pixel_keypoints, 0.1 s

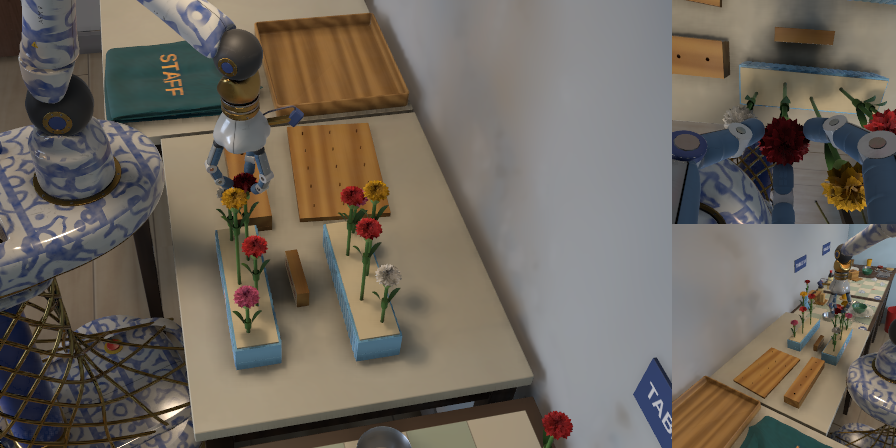R -155 -77 1403, -4 69 72, -22 70 -68, 37, tips 0 -26 146, 23 13 146, -24 13 146. Base. Camera 1225, 4 -70 -72

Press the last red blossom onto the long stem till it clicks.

R404351501411421497404445505t500504498i497497499m504498499 B500500500
